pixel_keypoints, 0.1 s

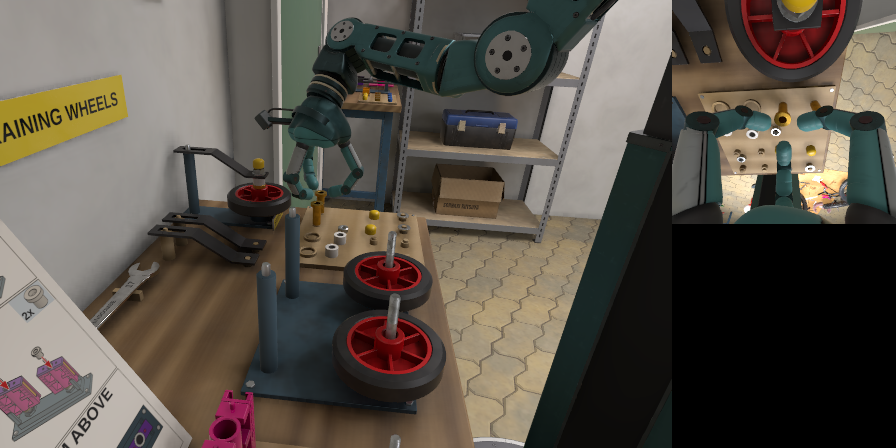R -30 -48 730, -4 90 43, 63 -31 72, 34, tips 0 -25 137, 22 13 136, -22 13 137. Base. Camera 329, 4 -90 -43

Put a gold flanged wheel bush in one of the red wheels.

R483349498472461502490450497t500500500i500500500m500500500 B500500500
